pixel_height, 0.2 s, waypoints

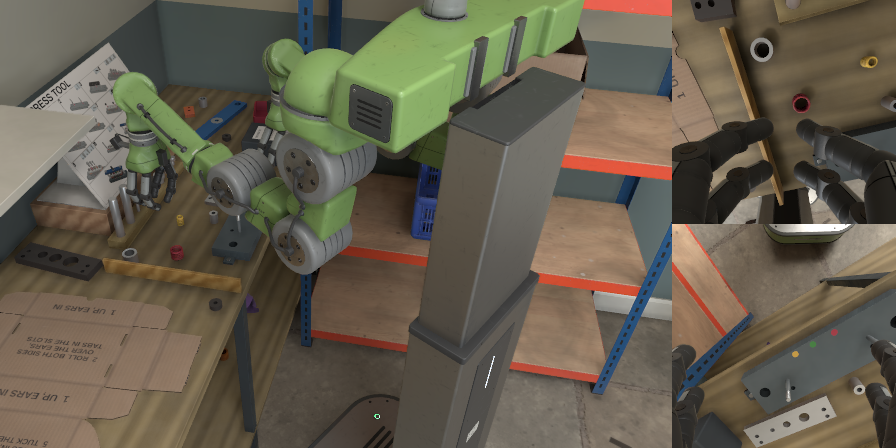R -100 794 1281, 0 100 0, -65 0 -76, 126, tips 18 -74 147, 18 74 147, -18 74 147, -18 -74 147. L -375 795 1092, 0 100 0, 44 0 90, 16, tips 18 16 146, 18 -16 146, -18 -16 146, -18 16 146. Base. Camera 985, 2 62 79, 100 -3 0

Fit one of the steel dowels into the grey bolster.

R285156191500500500500 L154198190t500500500i500500501m500500501r500500501 B539480501
